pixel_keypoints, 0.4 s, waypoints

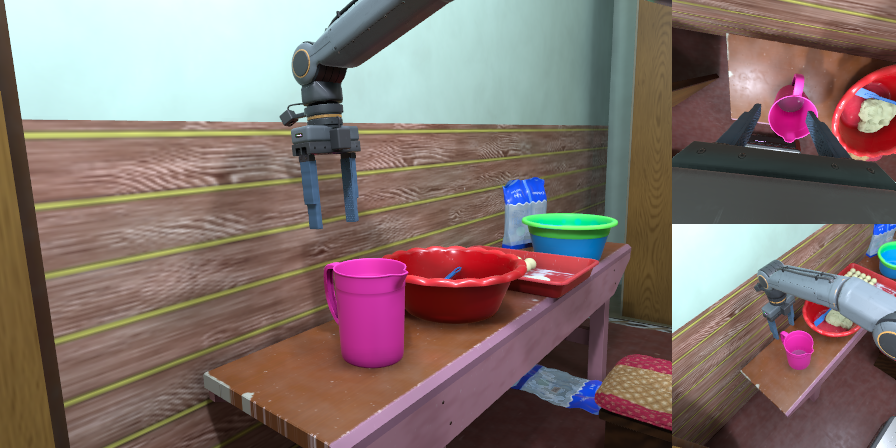R -3 -9 858, 10 99 10, 69 -14 71, 84. Camera 387, -4 -99 -16

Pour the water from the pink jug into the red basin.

R491428561478527562514513557
